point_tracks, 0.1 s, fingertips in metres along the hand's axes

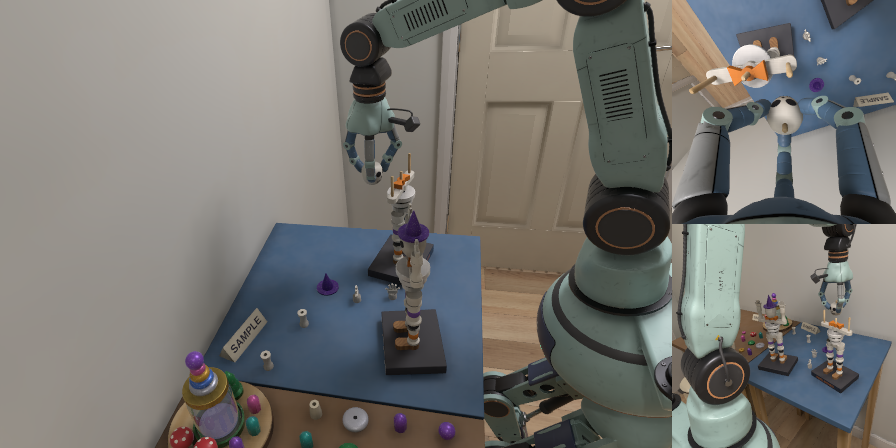R 73 -111 965, 8 81 59, -92 29 -28, 35, tips 0 -25 146, 23 13 146, -21 13 146. Base. Camera 1549, -8 -81 -59
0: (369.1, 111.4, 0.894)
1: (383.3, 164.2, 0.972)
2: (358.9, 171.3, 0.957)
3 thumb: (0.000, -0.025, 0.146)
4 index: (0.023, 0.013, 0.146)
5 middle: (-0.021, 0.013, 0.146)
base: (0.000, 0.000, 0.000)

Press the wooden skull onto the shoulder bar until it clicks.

0: (383.0, 91.4, 0.883)
1: (393.0, 146.9, 0.960)
2: (376.2, 152.9, 0.946)
3 thumb: (0.000, 0.001, 0.133)
4 index: (-0.010, -0.005, 0.125)
5 middle: (0.009, -0.006, 0.127)
